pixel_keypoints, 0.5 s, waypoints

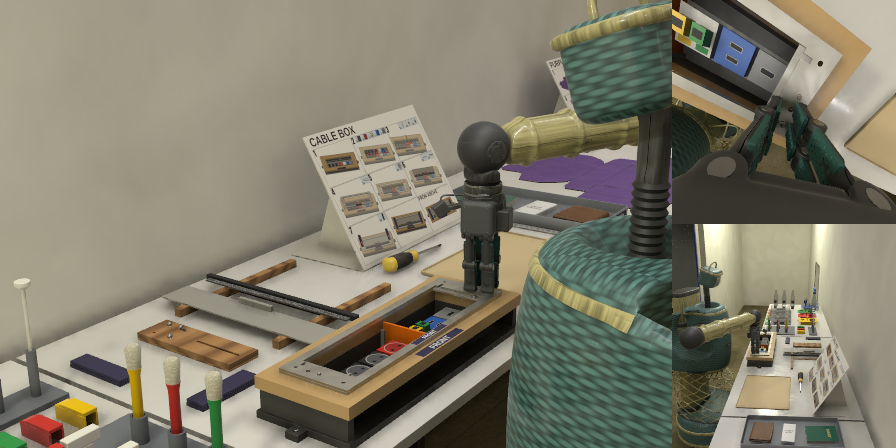R 249 94 1670, 3 95 30, 41 -28 87, 18. Base. Camera 698, -2 -95 -30

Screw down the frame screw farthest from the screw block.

R644486499644592498642580500 B500500500
